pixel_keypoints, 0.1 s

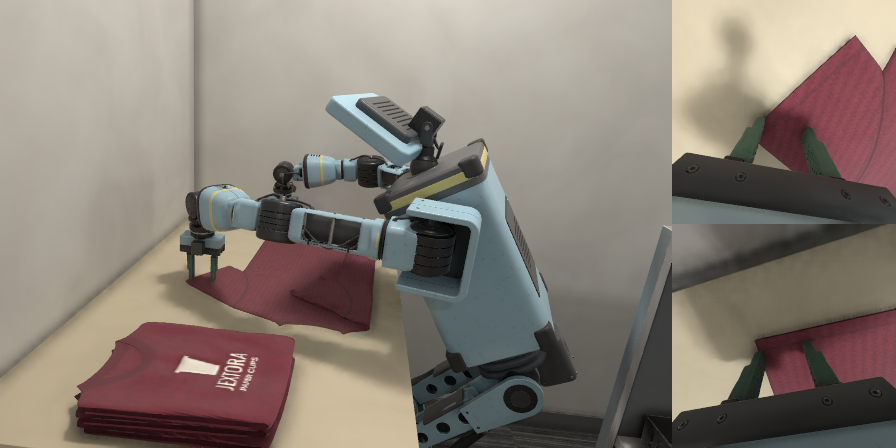R -203 14 1832, -9 94 32, 99 12 -7, 50. L -372 143 1391, -9 95 31, 99 11 -7, 50. Base. Camera 617, 9 -95 -31

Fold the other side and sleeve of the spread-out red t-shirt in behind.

R446458500 L367516500 B500500500
